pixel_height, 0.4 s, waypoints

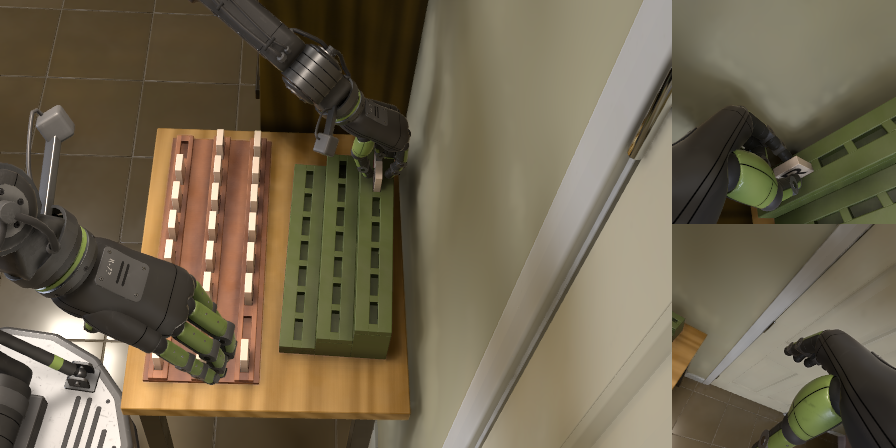R -115 746 369, 0 100 0, 99 0 -13, 96, tips 15 -12 123, 21 106 124, 4 106 125, -13 107 122, -28 104 102. L 132 1116 834, 3 100 0, -100 3 -1, 7, tips 16 -31 124, 16 -62 126, 6 -44 67, -10 -40 61, -22 -40 55. Base. Camera 1235, 5 83 55, 100 -6 0

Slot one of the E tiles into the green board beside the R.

R157331489 L360152156500500500506t499504500i499496500m500500506r500500503l501501505 B500500500
